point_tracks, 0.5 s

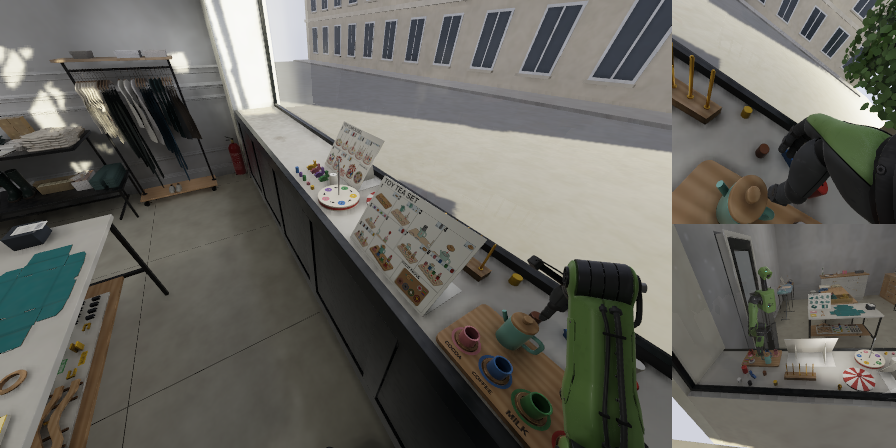R 523 209 542, 0 78 63, 90 -28 35, 49, tips 15 15 125, 24 79 126, 6 79 126, -10 40 66. Base. Camera 672, 0 -77 -63
0: (586.2, 278.7, 0.466)
1: (542.9, 315.4, 0.530)
2: (558.9, 303.6, 0.554)
3: (0.015, 0.015, 0.125)
4: (0.024, 0.079, 0.126)
5: (0.006, 0.079, 0.126)
6: (-0.010, 0.040, 0.066)
base: (0.000, 0.000, 0.000)

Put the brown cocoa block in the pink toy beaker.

0: (582.2, 273.9, 0.544)
1: (545.4, 306.7, 0.608)
2: (558.3, 295.6, 0.633)
6: (-0.010, 0.040, 0.065)
